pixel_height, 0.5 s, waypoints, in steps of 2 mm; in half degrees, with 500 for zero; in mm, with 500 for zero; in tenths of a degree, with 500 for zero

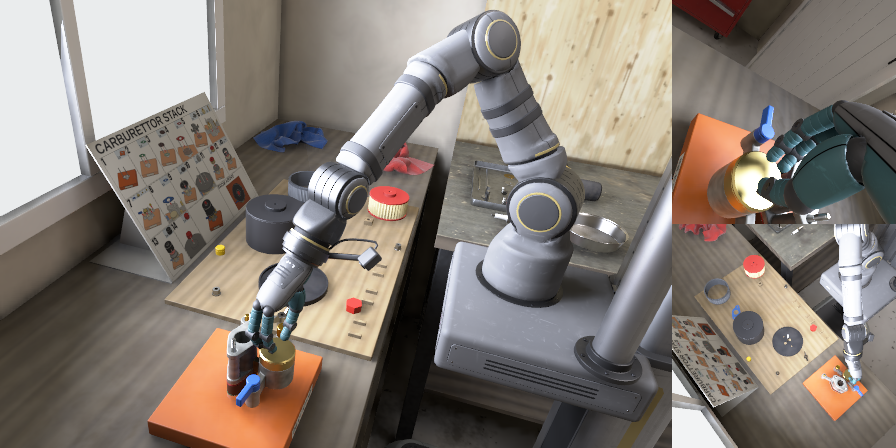R -37 467 498, 0 100 0, -71 0 -71, 15, tips 13 27 104, 20 54 106, 6 55 106. Base. Camera 1430, 4 49 87, 100 -9 0

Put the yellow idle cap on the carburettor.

R277331487500500500520t500489500i500509500m500509499 B500500500
